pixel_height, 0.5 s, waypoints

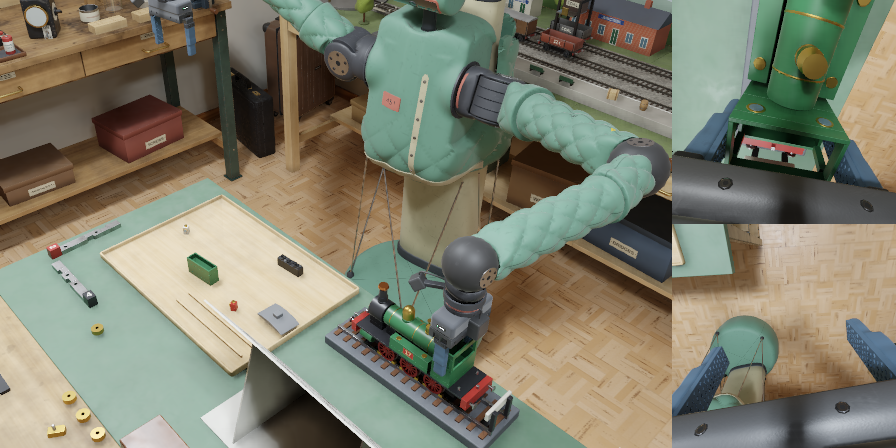R -406 717 1725, 0 100 0, -79 0 61, 110. L 214 923 857, 0 100 0, 70 0 71, 74. Base. Camera 1047, 0 60 80, 100 -1 0

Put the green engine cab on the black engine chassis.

R174043330 L455353124500500500490 B500500500
